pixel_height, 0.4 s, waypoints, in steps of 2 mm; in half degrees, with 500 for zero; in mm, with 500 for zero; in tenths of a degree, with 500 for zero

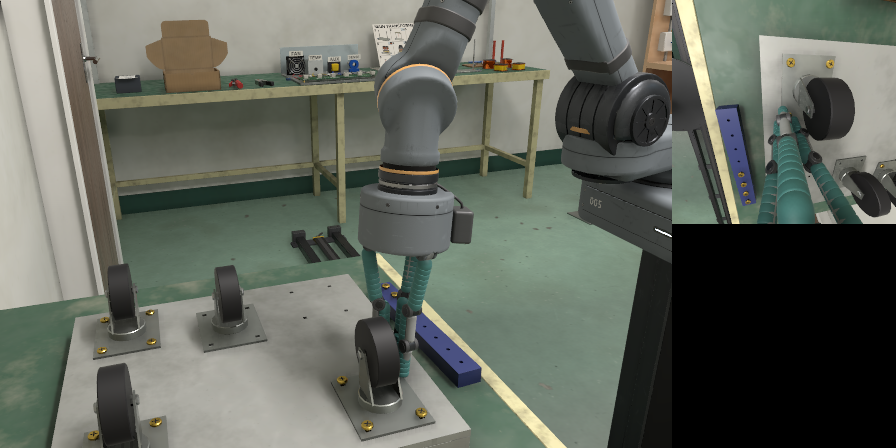R 59 389 577, -7 99 -13, -46 -15 -88, 14. Base. Camera 1215, -1 36 93, 100 2 0

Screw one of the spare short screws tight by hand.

R397361413500571500486 B500500500
